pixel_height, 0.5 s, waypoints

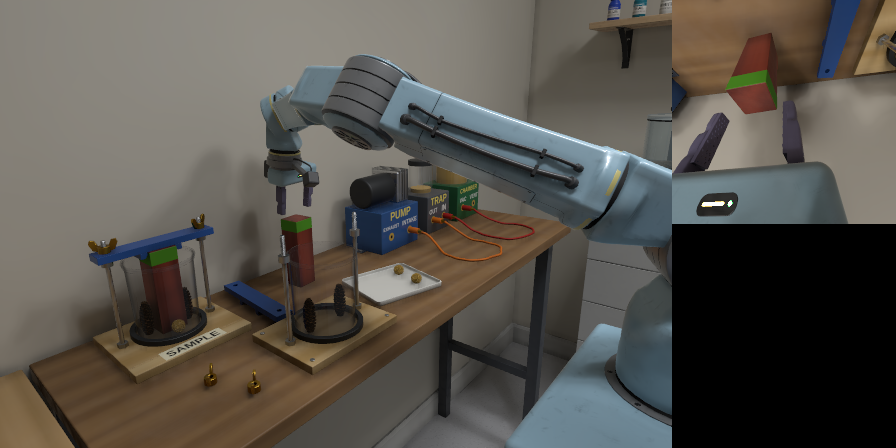R -118 226 910, -11 99 9, -62 0 -78, 68. Base. Camera 406, -1 28 96, 100 4 0

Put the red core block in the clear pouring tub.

R286225137500502500500 B500500500
